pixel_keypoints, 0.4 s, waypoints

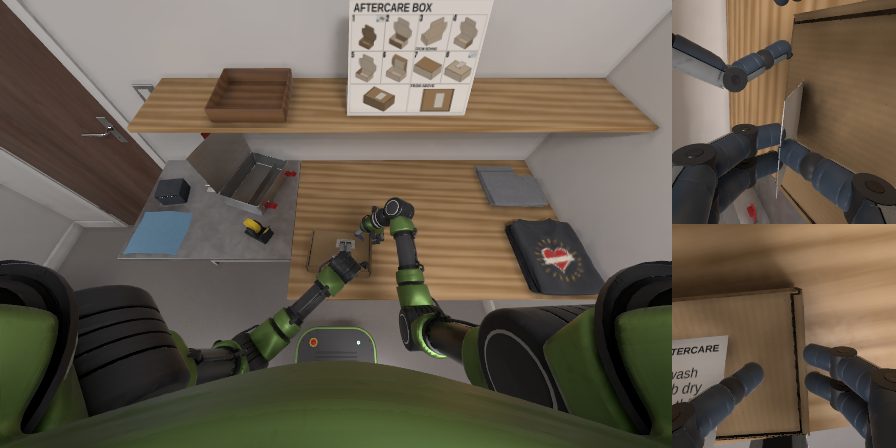R 133 62 921, 0 50 87, 100 8 -4, 29, tips 0 -24 146, 12 22 147, -12 22 147. L 36 94 875, 6 -42 91, -4 91 42, 0, tips 0 4 141, 12 -8 144, -12 -7 144. Base. Head 0 60. Camera 966, 0 -50 -87

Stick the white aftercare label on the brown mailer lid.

R535500500524520500539522500t500500500i500500500m500500501 L507560497508539500508528494t500486492i500513494m500512494 B500500500 E499500
